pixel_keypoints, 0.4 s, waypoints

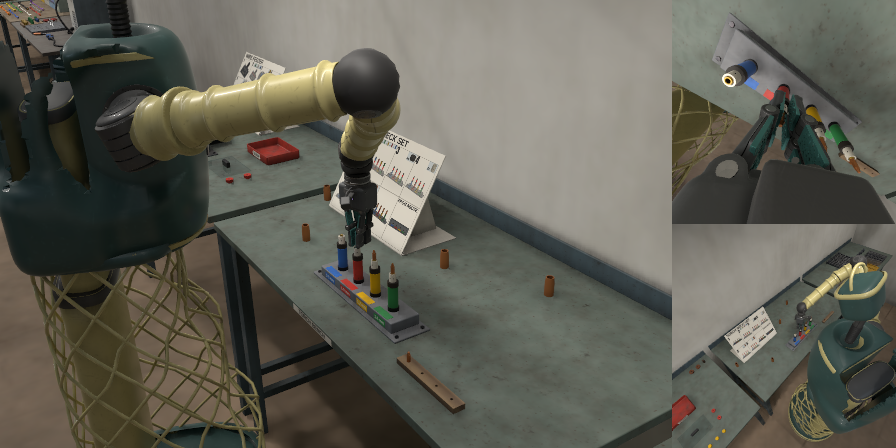R 59 34 1798, 5 90 43, 76 25 -61, 8. Base. Camera 957, -5 -90 -43

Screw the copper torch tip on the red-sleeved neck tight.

R522454497522518497525522497 B500500500
